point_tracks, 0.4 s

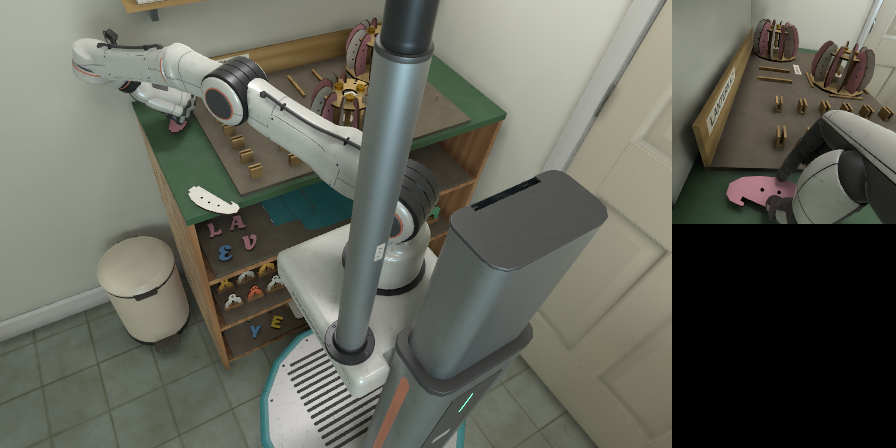R -439 -315 1304, -13 29 95, 99 -6 15, 11, tips 21 44 176, 22 88 178, 9 64 89, -15 61 79, -31 60 72. Base. Camera 1699, 7 -65 -75
0: (168.9, 86.1, 1.190)
1: (172.1, 110.5, 1.302)
2: (183.4, 110.2, 1.307)
3: (0.021, 0.044, 0.176)
4: (0.022, 0.088, 0.178)
5: (0.009, 0.064, 0.089)
6: (-0.015, 0.061, 0.079)
7: (-0.031, 0.060, 0.072)
base: (0.000, 0.000, 0.000)

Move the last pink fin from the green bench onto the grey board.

0: (167.5, 86.4, 1.170)
1: (172.9, 111.1, 1.282)
2: (180.5, 110.9, 1.285)
3: (0.022, 0.057, 0.173)
4: (0.024, 0.076, 0.175)
6: (-0.015, 0.062, 0.079)
